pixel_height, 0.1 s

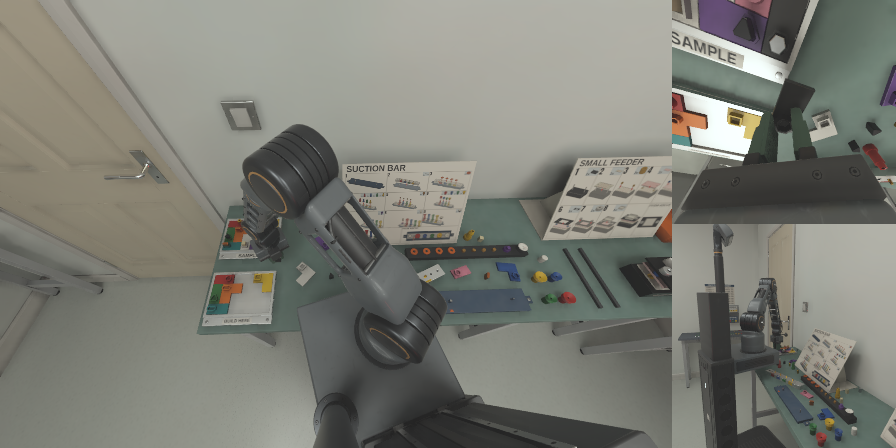R -198 711 338, 0 100 1, 84 0 54, 20. Base. Camera 785, 0 84 54, 100 0 0

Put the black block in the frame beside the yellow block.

R268274069499500500480
